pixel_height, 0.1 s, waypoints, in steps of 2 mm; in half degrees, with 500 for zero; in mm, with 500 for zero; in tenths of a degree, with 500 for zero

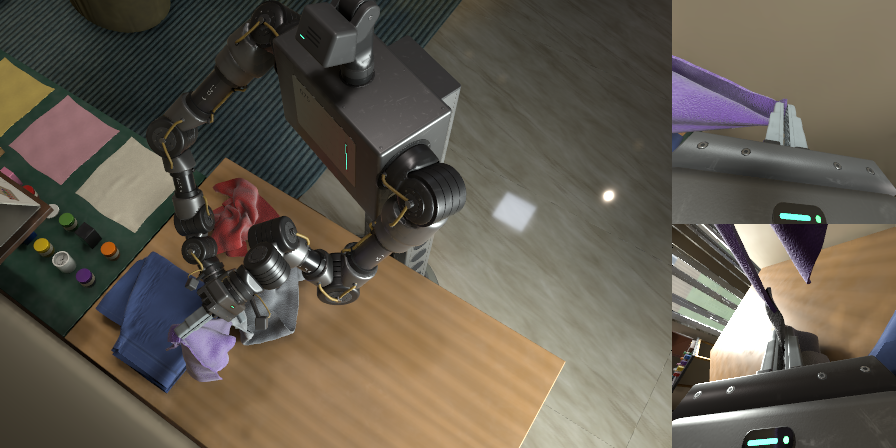R -292 1583 536, 49 33 -81, -81 50 -29, 5. L -333 1217 390, -79 20 -57, -17 -98 -11, 4. Base. Camera 2482, -2 89 46, 100 3 0

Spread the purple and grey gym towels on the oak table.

R240317443503500500495 L181330636499500503496 B500500500
